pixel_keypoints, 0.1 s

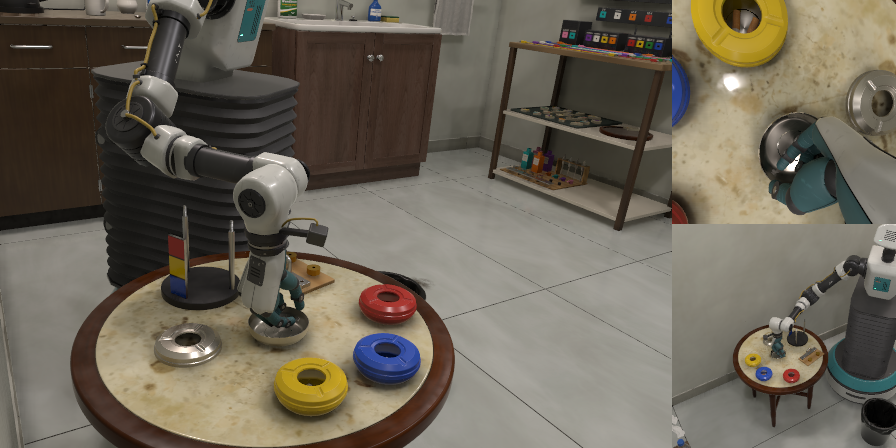R -70 145 955, 38 50 77, -51 82 -28, 5, tips 15 32 124, 16 60 126, 6 44 74, -10 40 66, -21 39 60. Base. Camera 1030, 6 -92 -38

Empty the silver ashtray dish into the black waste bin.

R421587502460625501454641502t500500500i499500500m500500500r500500500l500500500 B500500500
